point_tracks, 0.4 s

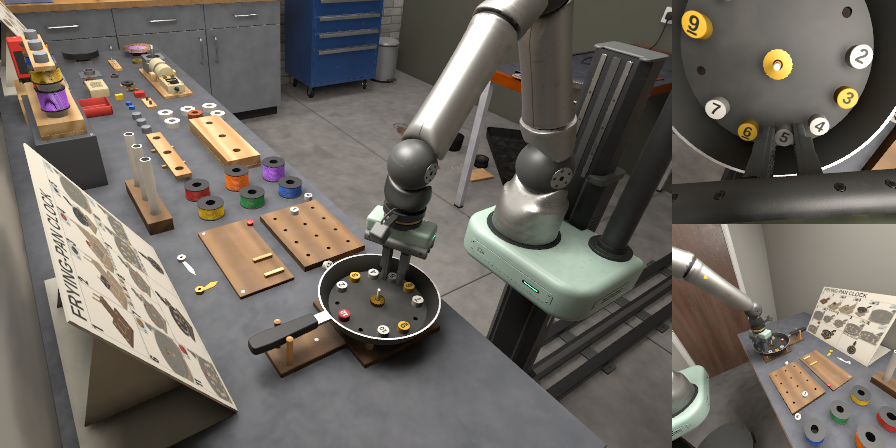R 103 92 844, -6 82 57, -89 -31 34, 18. Camera 600, 6 -82 -57
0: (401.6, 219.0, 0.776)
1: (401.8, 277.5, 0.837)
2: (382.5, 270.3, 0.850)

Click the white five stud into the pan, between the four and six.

0: (401.6, 217.7, 0.774)
1: (405.9, 277.8, 0.833)
2: (378.8, 267.9, 0.852)
